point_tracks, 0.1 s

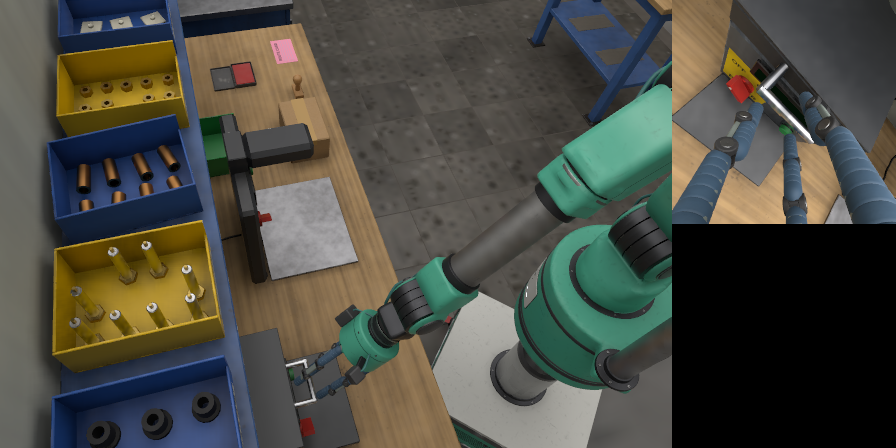R -46 313 1039, -64 58 50, -71 -20 -68, 50. Camera 1234, 5 -55 -84
0: (351.3, 351.2, 0.979)
1: (324.5, 378.4, 1.062)
2: (298.9, 378.6, 1.015)

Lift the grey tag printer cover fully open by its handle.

0: (351.3, 351.2, 0.979)
1: (318.3, 378.5, 1.050)
2: (305.5, 378.6, 1.027)
